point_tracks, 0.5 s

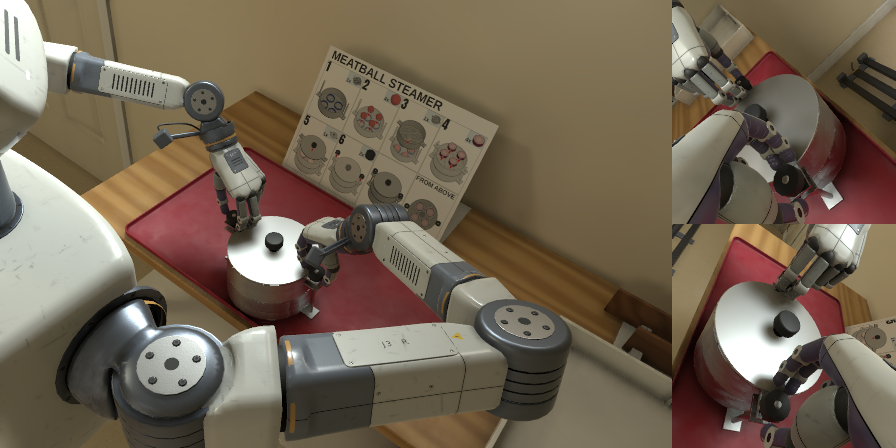R -33 81 1077, -12 70 71, -60 -62 51, 37, tips 14 21 125, 24 72 125, 6 72 125, -10 41 64, -22 40 58. L -192 -15 1147, -13 69 71, -70 -57 43, 36, tips 16 -21 124, 24 -72 125, 6 -72 125, -10 -40 63, -22 -40 58. Base. Camera 952, 12 -69 -71
0: (323.4, 221.5, 0.992)
1: (325.9, 279.4, 1.062)
2: (307.4, 258.5, 1.091)
3: (0.014, 0.021, 0.125)
4: (0.024, 0.072, 0.125)
5: (0.006, 0.072, 0.125)
6: (-0.010, 0.041, 0.064)
7: (-0.022, 0.040, 0.058)
10: (233.9, 166.8, 1.062)
11: (223.8, 206.8, 1.159)
12: (242.6, 223.6, 1.135)
13: (0.016, -0.021, 0.124)
14: (0.024, -0.072, 0.125)
15: (0.006, -0.072, 0.125)
16: (-0.010, -0.040, 0.063)
17: (-0.022, -0.040, 0.058)
base: (0.000, 0.000, 0.000)

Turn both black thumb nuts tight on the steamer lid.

0: (323.1, 222.0, 0.990)
1: (329.6, 276.3, 1.068)
2: (302.3, 262.1, 1.083)
3: (0.015, 0.021, 0.125)
6: (-0.010, 0.041, 0.065)
7: (-0.021, 0.039, 0.060)
10: (233.6, 166.6, 1.060)
11: (219.8, 210.0, 1.150)
12: (246.5, 220.5, 1.140)
13: (0.015, -0.021, 0.124)
16: (-0.010, -0.040, 0.065)
17: (-0.022, -0.040, 0.059)
